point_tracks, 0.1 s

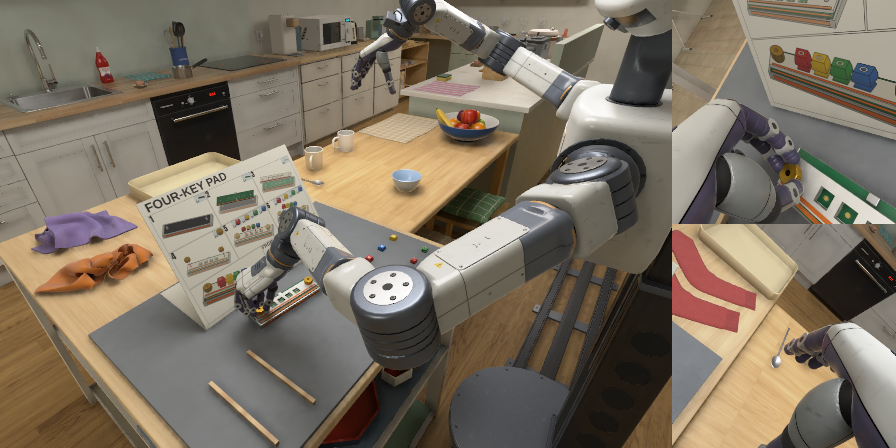R 99 -369 1025, 3 85 53, -83 -28 49, 96, tips 15 -12 123, 21 106 124, 4 106 125, -13 107 122, -28 104 102. L -166 182 828, 3 85 53, 97 -15 19, 12, tips 15 -34 124, 24 -61 125, 6 -61 125, -10 -40 63, -21 -39 57. Base. Camera 633, -3 -85 -53
0: (372.9, 37.5, 0.962)
1: (391.1, 88.9, 0.997)
2: (353.5, 84.5, 1.053)
3: (0.015, -0.012, 0.123)
4: (0.021, 0.106, 0.124)
5: (0.004, 0.106, 0.125)
6: (-0.013, 0.107, 0.122)
7: (-0.028, 0.104, 0.102)
10: (251.1, 262.4, 0.765)
11: (266.2, 304.8, 0.831)
12: (251.6, 307.5, 0.825)
13: (0.015, -0.034, 0.124)
14: (0.024, -0.061, 0.125)
15: (0.006, -0.061, 0.125)
16: (-0.010, -0.040, 0.063)
17: (-0.021, -0.039, 0.057)
base: (0.000, 0.000, 0.000)

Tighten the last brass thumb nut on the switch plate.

0: (373.0, 37.5, 0.962)
1: (391.1, 88.8, 0.997)
2: (353.5, 84.5, 1.053)
10: (251.0, 262.4, 0.765)
11: (263.5, 305.7, 0.828)
12: (254.2, 306.4, 0.827)
13: (0.017, -0.057, 0.115)
14: (0.021, -0.048, 0.121)
15: (0.005, -0.048, 0.120)
16: (-0.010, -0.040, 0.060)
17: (-0.020, -0.039, 0.055)
